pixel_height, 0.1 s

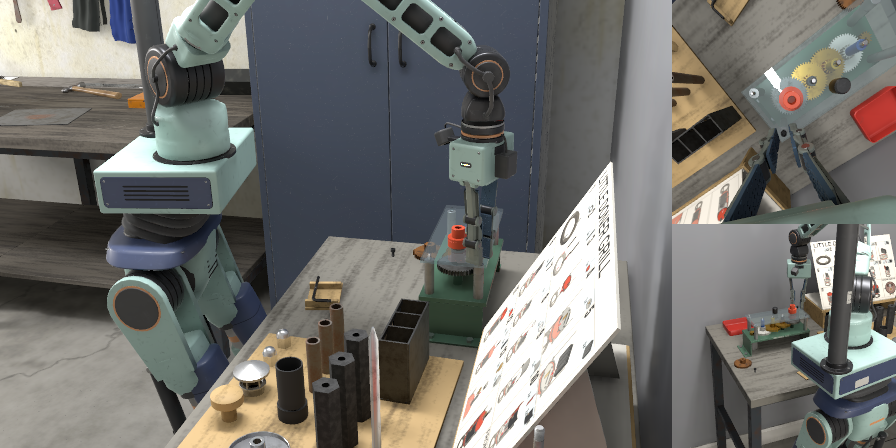R 203 514 1109, 0 100 0, 63 0 78, 20. Base. Camera 672, -2 38 92, 100 5 0

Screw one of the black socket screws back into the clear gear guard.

R479247158500500500480 B500500500
